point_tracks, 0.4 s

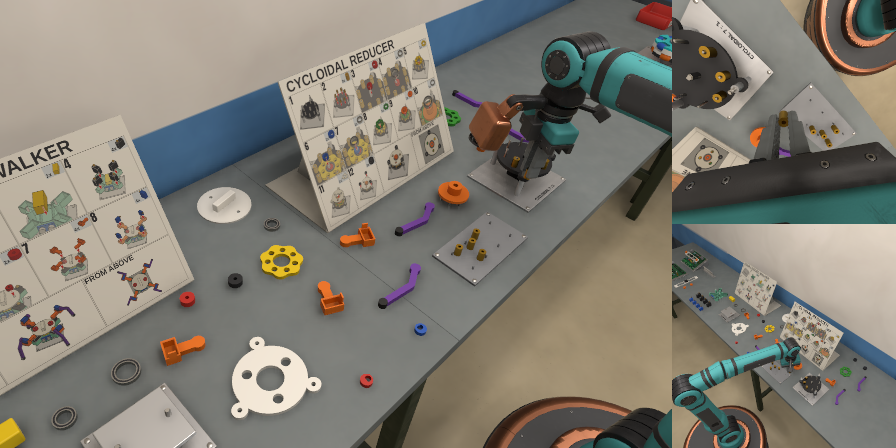R 376 -107 1035, -9 72 68, 22 68 -70, 13. Base. Camera 741, 7 -72 -69
0: (552.0, 114.0, 0.953)
1: (525.4, 162.5, 1.047)
2: (533.4, 172.9, 1.024)
base: (0.000, 0.000, 0.000)

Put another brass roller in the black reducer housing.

0: (576.0, 76.9, 1.022)
1: (551.0, 127.4, 1.111)
2: (556.1, 132.8, 1.097)
